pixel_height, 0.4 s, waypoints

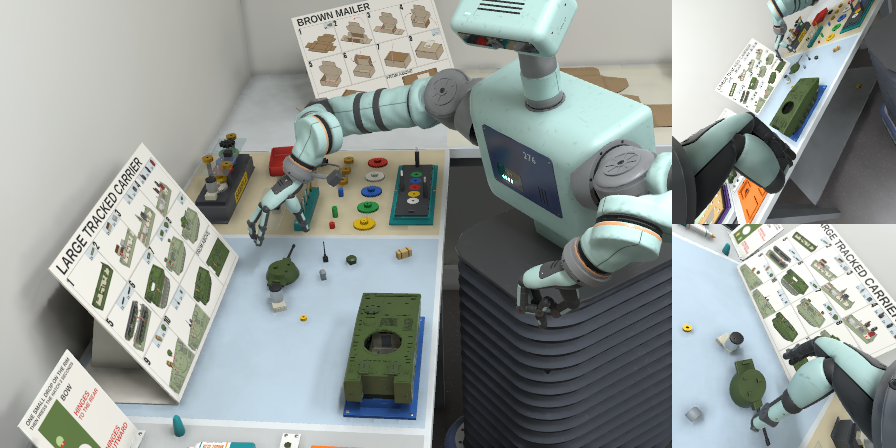R -173 822 1339, 0 100 1, -94 0 -34, 81, tips 12 -7 104, 18 86 105, 4 87 105. L 218 716 892, 0 100 0, 88 0 -48, 0, tips 18 -37 68, 15 -41 105, 5 -37 62. Base. Camera 919, -4 52 85, 100 9 0

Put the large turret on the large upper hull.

R282271015499505500500t500500500i500500500m500500500 L543320203500500500500t500500501i500500500m500500500 B500500500
